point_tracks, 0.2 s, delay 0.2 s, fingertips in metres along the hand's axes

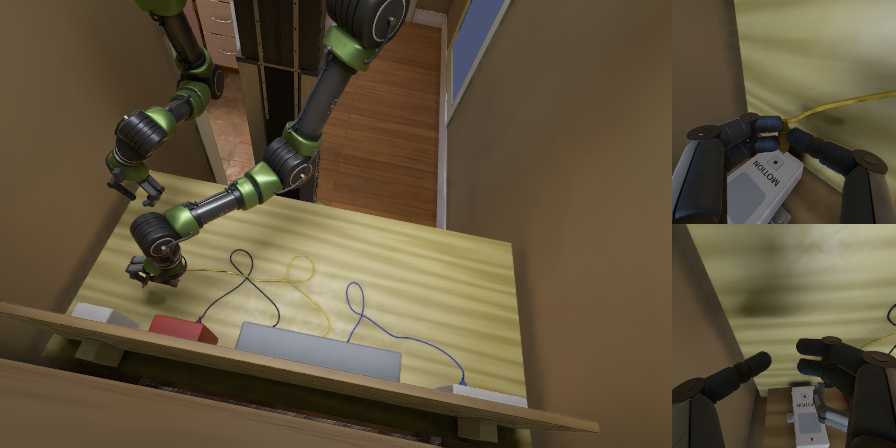R -523 -61 910, -13 68 72, 98 19 0, 24, tips 0 -21 130, 12 20 130, -12 20 131. L -488 139 875, -72 36 59, 69 50 53, 4, tips 0 11 128, 12 -9 130, -12 -10 130. Base. Camera 955, 10 -49 -87
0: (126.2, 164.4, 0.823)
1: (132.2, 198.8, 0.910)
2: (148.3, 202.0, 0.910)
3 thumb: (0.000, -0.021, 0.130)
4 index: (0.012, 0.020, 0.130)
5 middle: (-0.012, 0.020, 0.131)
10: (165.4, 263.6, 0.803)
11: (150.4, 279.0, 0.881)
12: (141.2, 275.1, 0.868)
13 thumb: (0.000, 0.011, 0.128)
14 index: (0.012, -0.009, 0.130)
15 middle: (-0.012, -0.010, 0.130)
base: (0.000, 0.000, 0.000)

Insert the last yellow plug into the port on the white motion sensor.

0: (126.5, 164.1, 0.823)
1: (132.5, 198.6, 0.910)
2: (148.5, 201.7, 0.910)
4 index: (0.012, 0.021, 0.131)
10: (165.8, 263.4, 0.804)
11: (149.8, 278.4, 0.880)
12: (142.2, 275.2, 0.869)
13 thumb: (0.000, 0.005, 0.124)
14 index: (0.012, -0.004, 0.128)
15 middle: (-0.012, -0.003, 0.127)
base: (0.013, -0.042, -0.001)
